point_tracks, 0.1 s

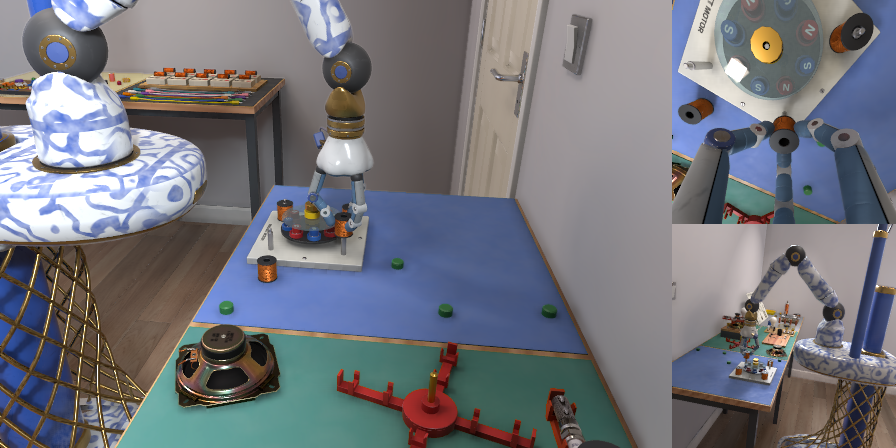R 13 -9 910, -1 90 44, 100 2 -2, 26, tips 0 -21 146, 19 11 146, -18 10 146. Base. Camera 471, 1 -90 -44
0: (344.2, 150.6, 0.858)
1: (329.4, 217.4, 0.911)
2: (356.3, 217.9, 0.910)
3: (0.000, -0.021, 0.146)
4: (0.019, 0.011, 0.146)
5: (-0.018, 0.010, 0.146)
base: (0.000, 0.000, 0.000)

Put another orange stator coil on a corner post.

0: (344.1, 156.0, 0.862)
1: (333.7, 222.3, 0.915)
2: (351.9, 222.7, 0.914)
3: (0.000, -0.006, 0.139)
4: (0.000, -0.001, 0.135)
5: (0.001, -0.001, 0.135)
